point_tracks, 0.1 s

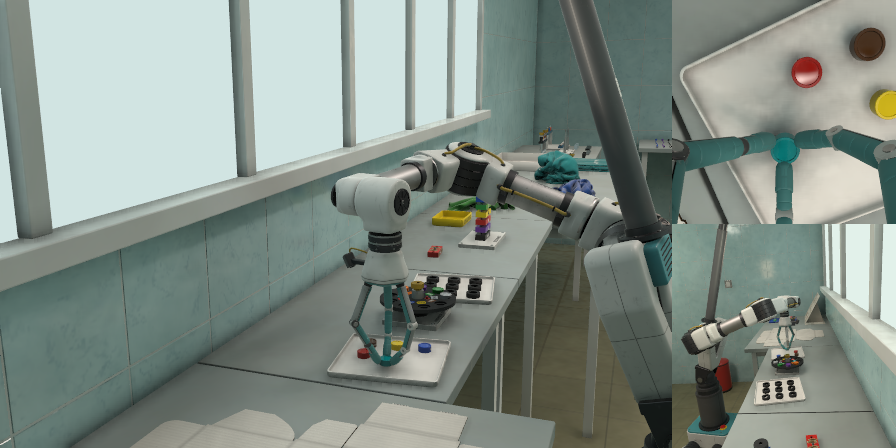R 90 242 1315, 2 98 21, 94 -9 33, 19, tips 0 -15 199, 14 9 199, -14 9 199. Base. Camera 1361, -2 -98 -21
0: (384.2, 292.7, 1.290)
1: (374.6, 357.2, 1.309)
2: (394.4, 353.9, 1.322)
3: (0.000, -0.015, 0.199)
4: (0.014, 0.009, 0.199)
5: (-0.014, 0.009, 0.199)
base: (0.000, 0.000, 0.000)

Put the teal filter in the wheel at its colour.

0: (385.1, 273.2, 1.333)
1: (379.6, 335.6, 1.354)
2: (391.2, 333.4, 1.364)
3: (0.000, 0.001, 0.194)
4: (-0.006, -0.003, 0.191)
5: (0.006, -0.004, 0.191)
